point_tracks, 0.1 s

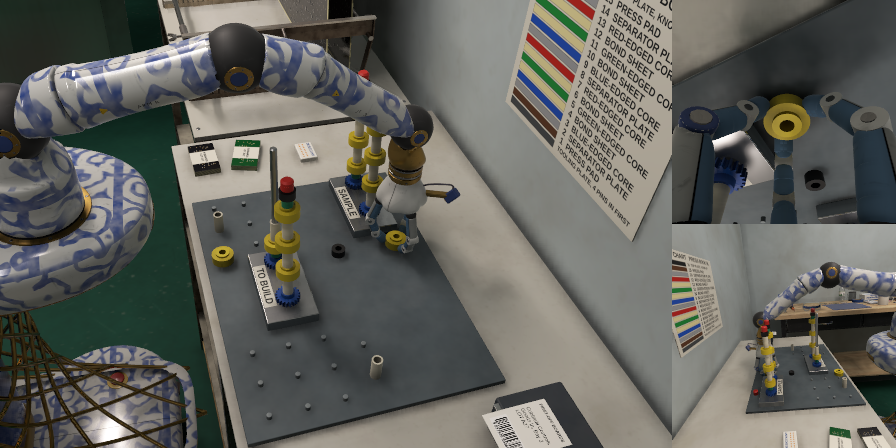R 115 26 1298, -4 75 67, -59 52 -62, 32, tips 0 -23 146, 22 13 146, -21 12 146. Base. Camera 913, 4 -74 -67
0: (401.8, 187.5, 1.218)
1: (402.5, 229.3, 1.314)
2: (387.9, 243.8, 1.282)
3: (0.000, -0.023, 0.146)
4: (0.022, 0.013, 0.146)
5: (-0.021, 0.012, 0.146)
base: (0.000, 0.000, 0.000)

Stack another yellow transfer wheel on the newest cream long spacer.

0: (402.5, 178.9, 1.202)
1: (401.2, 223.6, 1.294)
2: (390.6, 234.2, 1.271)
3: (0.000, -0.013, 0.142)
4: (0.009, 0.006, 0.140)
5: (-0.008, 0.004, 0.140)
